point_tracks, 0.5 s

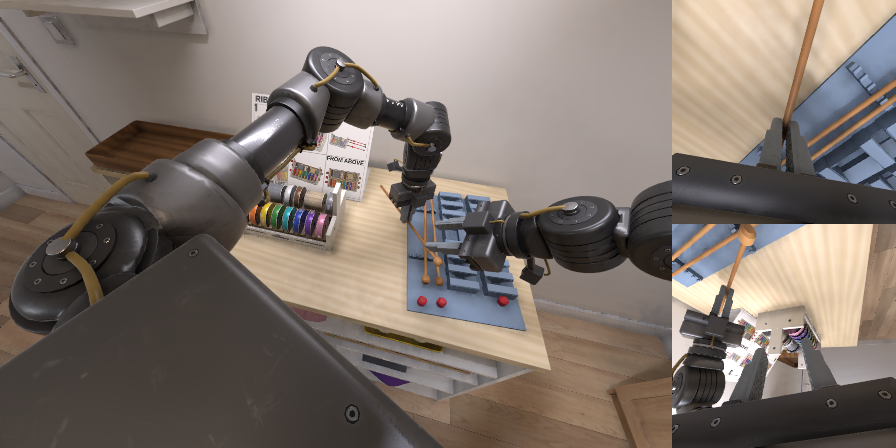R 200 24 495, -52 5 86, -49 80 -34, 40. L 207 -19 743, 3 70 71, 95 -24 20, 7. Base. Head 40 50. Camera 629, 0 -64 -77
0: (503.7, 234.2, 0.392)
1: (442.3, 222.7, 0.505)
2: (431.6, 247.9, 0.484)
10: (412.8, 183.5, 0.657)
11: (409.3, 215.6, 0.745)
12: (401.1, 217.8, 0.740)
base: (0.000, 0.000, 0.000)
head: (0.697, 0.873)

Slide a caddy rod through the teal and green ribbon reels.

0: (503.4, 234.2, 0.393)
1: (442.2, 222.7, 0.505)
2: (431.5, 247.9, 0.485)
10: (413.9, 179.5, 0.649)
11: (409.2, 212.7, 0.736)
12: (403.1, 214.4, 0.732)
head: (0.695, 0.873)
